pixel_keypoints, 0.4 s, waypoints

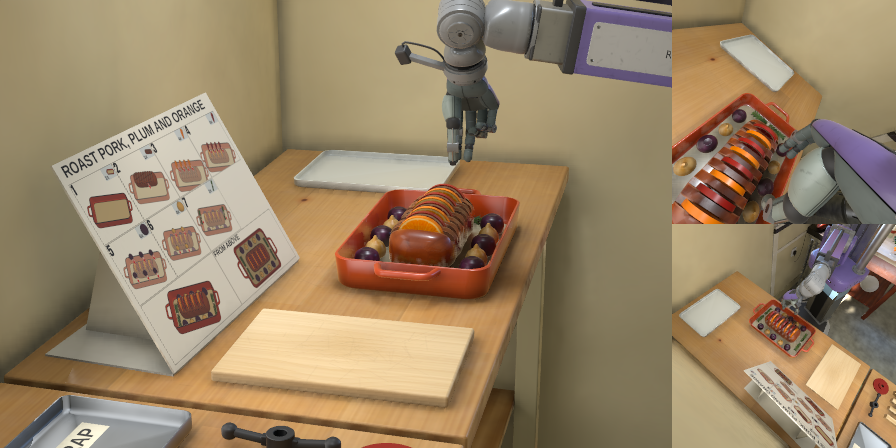R 189 -108 1732, -4 99 14, 30 -12 95, 59, tips 15 10 122, 23 84 123, 6 85 123, -8 31 78, -18 32 70. Base. Camera 648, -2 -94 -33

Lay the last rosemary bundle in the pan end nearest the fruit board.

done
